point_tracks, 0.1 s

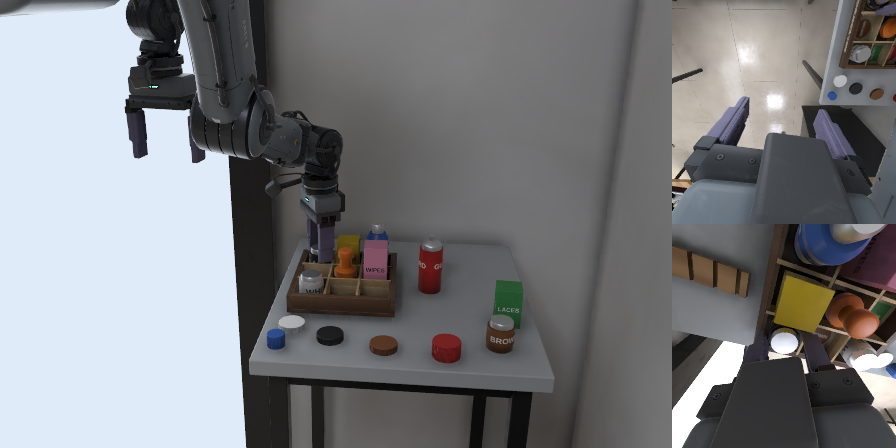R -30 51 1287, 0 94 35, 36 33 -87, 49. L -269 -117 1066, 0 94 35, 96 10 -26, 94. Base. Camera 555, 0 -94 -35
0: (318.8, 190.5, 1.245)
1: (313.7, 242.9, 1.317)
2: (325.8, 255.7, 1.257)
10: (161.0, 75.1, 1.024)
11: (200.0, 153.1, 1.051)
12: (136.8, 148.2, 1.081)
base: (0.000, 0.000, 0.000)

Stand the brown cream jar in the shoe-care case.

0: (319.0, 183.7, 1.239)
1: (313.9, 236.7, 1.312)
2: (326.0, 249.3, 1.252)
10: (161.0, 75.2, 1.023)
11: (200.0, 153.1, 1.051)
12: (136.8, 148.2, 1.081)
